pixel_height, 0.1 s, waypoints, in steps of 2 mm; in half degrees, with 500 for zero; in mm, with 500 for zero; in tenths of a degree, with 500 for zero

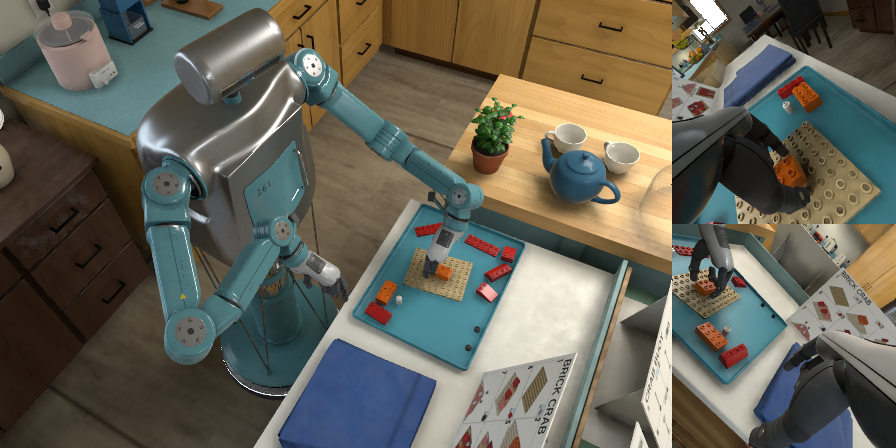R -87 1147 715, 0 100 0, 91 0 -42, 54, tips 15 0 124, 16 95 125, 6 43 74. L 184 1275 863, -10 99 4, 45 1 89, 29, tips 15 -16 124, 15 -77 125, 6 -43 74. Base. Camera 2130, -4 78 62, 100 6 0

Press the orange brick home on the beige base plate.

R326290492500500500501t500500500i500500500m500500500 L438267428495499488501t499500500i500500500m500500500 B500500500
